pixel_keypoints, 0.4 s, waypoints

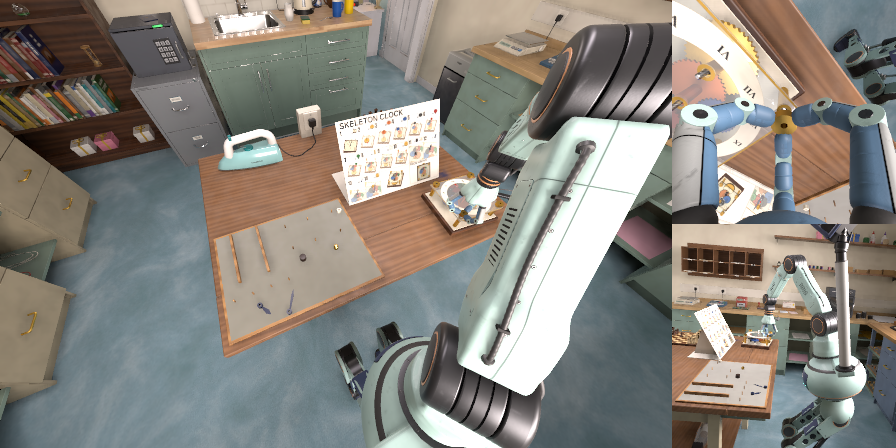R 418 -31 739, 1 58 82, -77 52 -36, 19, tips 0 -18 131, 15 8 132, -15 8 131. Base. Head -24 55. Camera 679, 0 -57 -82

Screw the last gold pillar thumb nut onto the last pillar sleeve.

R643446501627482497623487504t500504498i494496496m506497496 B500500500 E501500
